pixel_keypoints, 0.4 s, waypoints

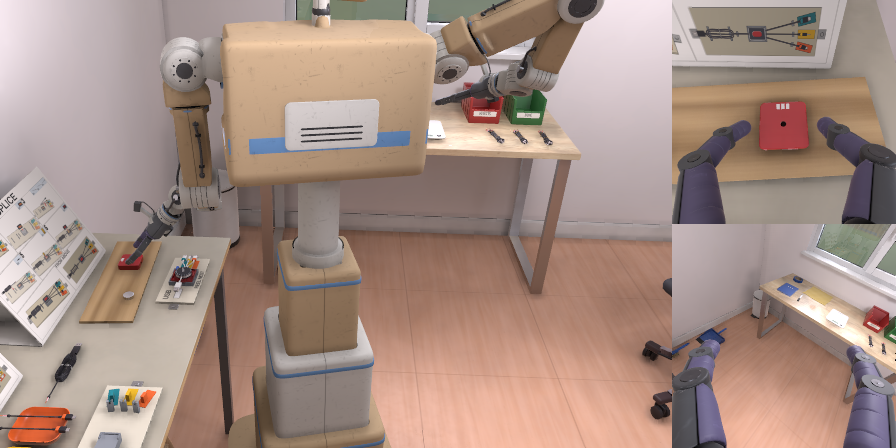R 340 -357 1737, -42 -6 90, 83 -42 36, 126, tips 0 -74 146, 0 74 147. L -560 77 1773, -69 64 34, -3 -50 87, 68, tips 0 42 146, 0 -42 147. Base. Camera 1001, 3 -87 -49

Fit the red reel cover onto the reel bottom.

R651294500 L322511507300538509293566505t500501500i500499500
